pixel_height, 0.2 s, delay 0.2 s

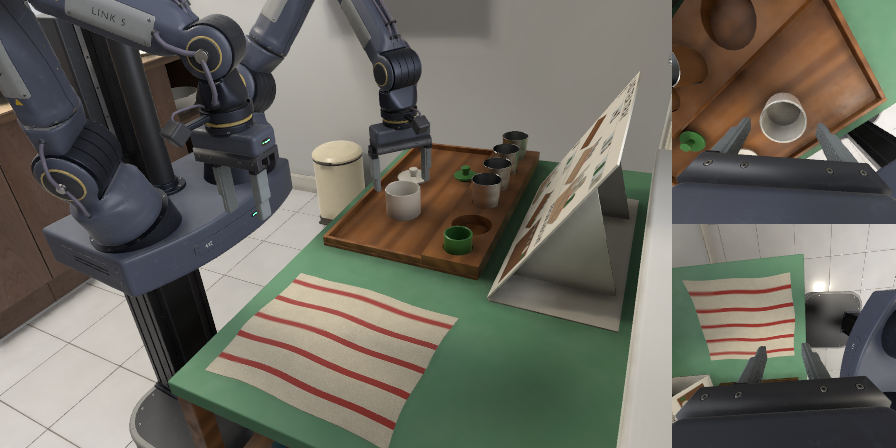R -164 352 660, 0 100 0, -87 0 50, 49. L 86 484 966, 0 100 0, -96 0 -27, 94. Base. Camera 571, -5 51 86, 99 10 0

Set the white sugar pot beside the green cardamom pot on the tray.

R246206219 L402193054500500500500 B500500500
